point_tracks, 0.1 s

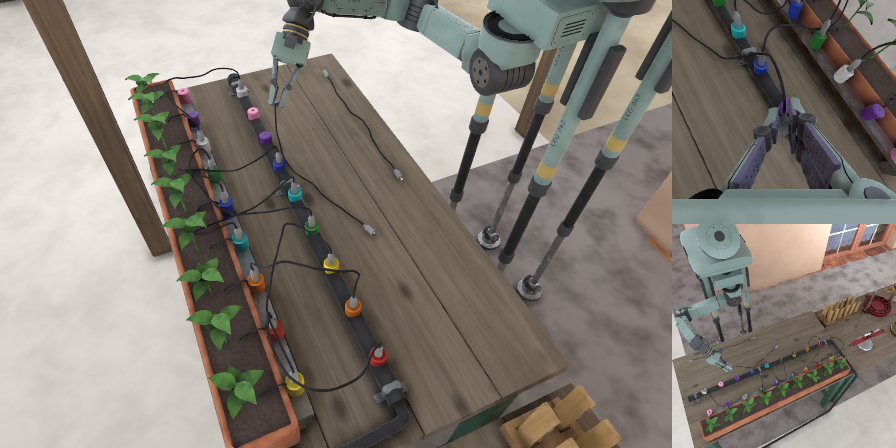R -143 -305 1171, -29 95 15, -96 -28 -9, 11. Base. Camera 841, 0 -63 -78
0: (290.0, 49.0, 1.154)
1: (282.7, 100.0, 1.173)
2: (270.5, 96.3, 1.170)
base: (0.000, 0.000, 0.000)

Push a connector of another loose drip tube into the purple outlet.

0: (290.9, 61.8, 1.165)
1: (281.5, 109.5, 1.155)
2: (273.3, 107.1, 1.154)
